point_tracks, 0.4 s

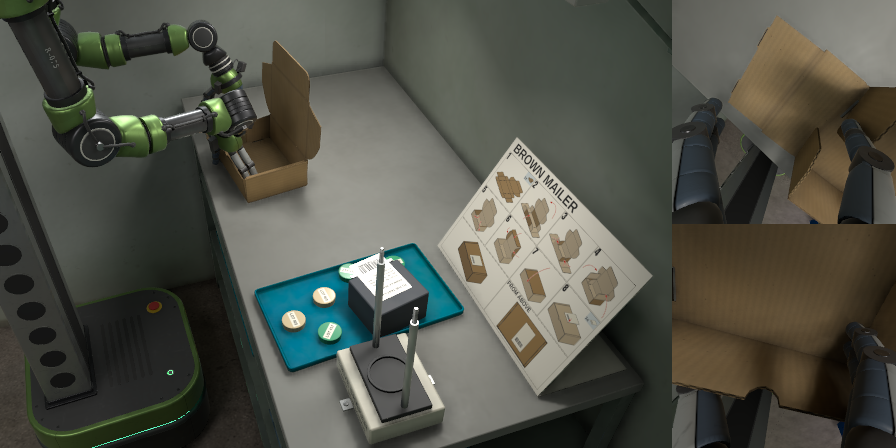R -260 -133 1668, 7 69 72, 74 45 -50, 126, tips 0 -76 145, 12 74 147, -12 75 147. L -293 -300 1786, -9 60 80, 84 47 -26, 126, tips 0 75 145, 12 -74 147, -12 -74 146. Base. Camera 1814, 0 -75 -66
0: (223.9, 133.7, 1.581)
1: (214.6, 159.2, 1.705)
2: (252.5, 182.6, 1.631)
3: (0.000, -0.076, 0.145)
4: (0.012, 0.074, 0.147)
5: (-0.012, 0.075, 0.147)
10: (225.6, 78.8, 1.691)
11: (249.1, 124.5, 1.767)
12: (206.4, 101.5, 1.805)
13: (0.000, 0.075, 0.145)
14: (0.012, -0.074, 0.147)
15: (-0.012, -0.074, 0.146)
base: (0.000, 0.000, 0.000)

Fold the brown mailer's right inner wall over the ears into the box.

0: (225.9, 143.0, 1.585)
1: (214.0, 164.5, 1.707)
2: (250.0, 190.7, 1.648)
3: (0.000, -0.075, 0.145)
4: (0.012, 0.075, 0.146)
5: (-0.012, 0.033, 0.153)
10: (218.9, 74.4, 1.713)
11: (242.4, 119.9, 1.789)
12: (200.4, 97.4, 1.828)
14: (0.012, -0.074, 0.146)
